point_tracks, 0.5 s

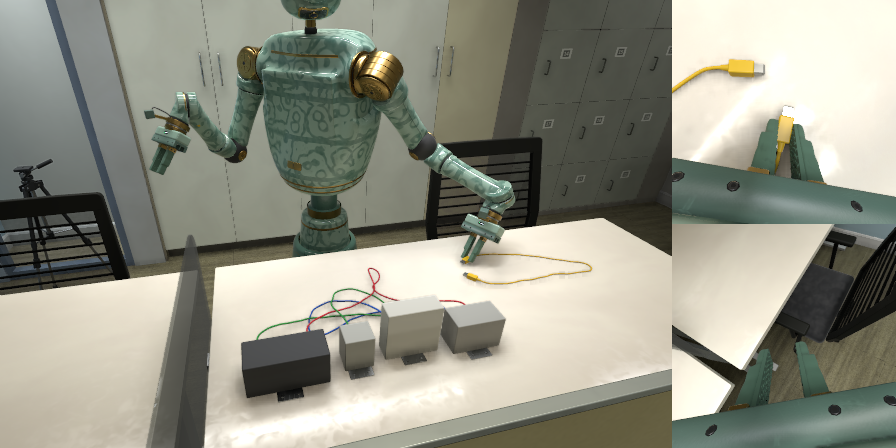R -527 -163 1159, -38 92 -8, -80 -29 52, 27. L 406 100 1202, -43 90 8, -63 -36 69, 14. Base. Camera 685, 0 -88 -48
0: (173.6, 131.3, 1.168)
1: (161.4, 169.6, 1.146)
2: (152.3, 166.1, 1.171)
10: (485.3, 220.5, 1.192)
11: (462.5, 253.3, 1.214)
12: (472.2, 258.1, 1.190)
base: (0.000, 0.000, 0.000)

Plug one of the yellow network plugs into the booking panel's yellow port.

0: (173.6, 131.3, 1.168)
1: (161.3, 169.6, 1.146)
2: (152.2, 166.1, 1.171)
10: (475.3, 208.5, 1.132)
11: (456.8, 245.9, 1.141)
12: (463.4, 248.3, 1.129)
